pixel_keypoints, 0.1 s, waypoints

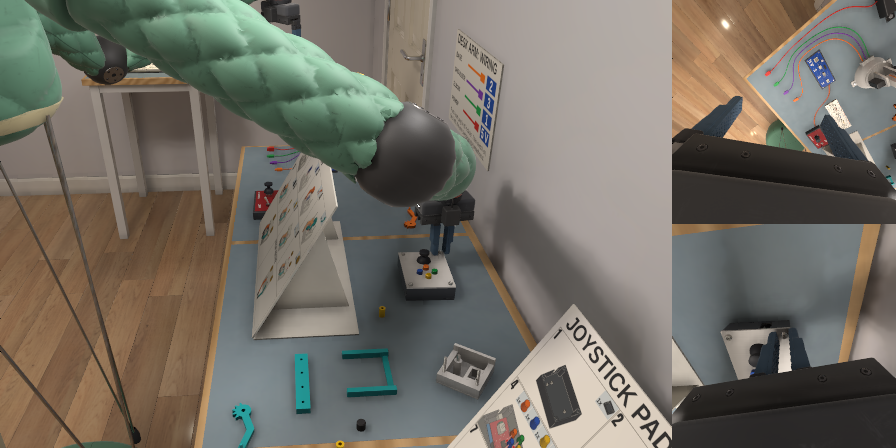R 219 50 1248, -1 87 49, 98 -10 19, 15. L -149 -487 1645, 0 86 50, 70 36 -62, 110. Base. Camera 1503, 0 -87 -49

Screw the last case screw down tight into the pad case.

R608458501595535500610533500 L443169500461243500431231500 B500500500
